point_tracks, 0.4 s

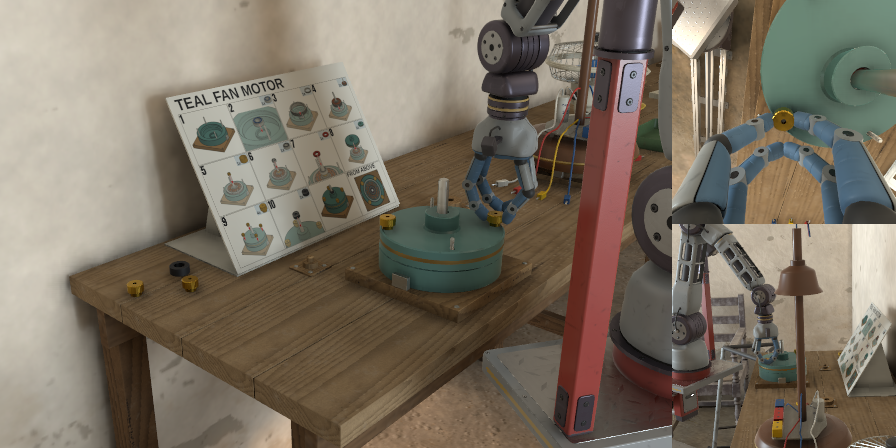R 253 -23 1179, 0 92 38, -89 -17 42, 17, tips 18 -16 146, 18 16 146, -18 4 142, -18 -6 142. Base. Camera 530, 0 -93 -38
0: (504.4, 133.5, 1.133)
1: (509.7, 210.4, 1.171)
2: (486.6, 206.5, 1.186)
3: (0.018, -0.016, 0.146)
4: (0.018, 0.016, 0.146)
5: (-0.018, 0.004, 0.142)
6: (-0.018, -0.006, 0.142)
base: (0.000, 0.000, 0.000)

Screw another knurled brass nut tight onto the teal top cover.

0: (512.4, 135.8, 1.120)
1: (507.8, 214.0, 1.156)
2: (503.2, 208.8, 1.176)
3: (0.018, 0.007, 0.135)
4: (0.018, -0.014, 0.131)
5: (-0.018, -0.014, 0.132)
6: (-0.018, 0.013, 0.132)
